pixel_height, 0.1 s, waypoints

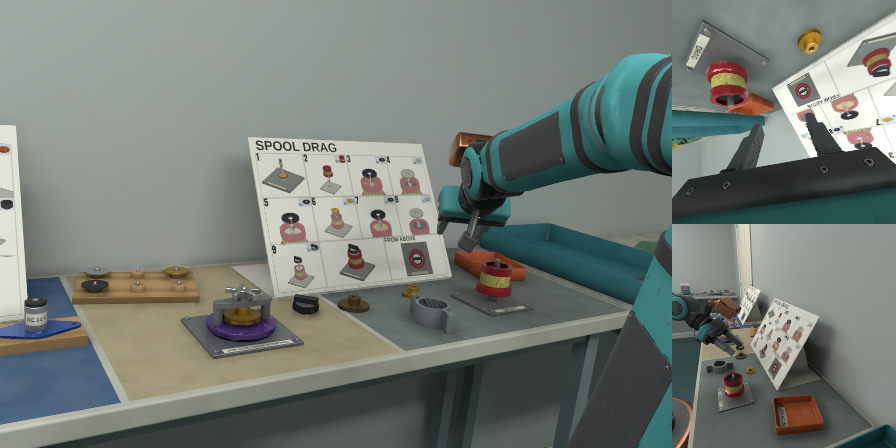R 248 232 1084, 1 59 81, -100 0 1, 58. Camera 376, 2 22 98, 100 -10 0

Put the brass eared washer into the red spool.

R387221151501497501500
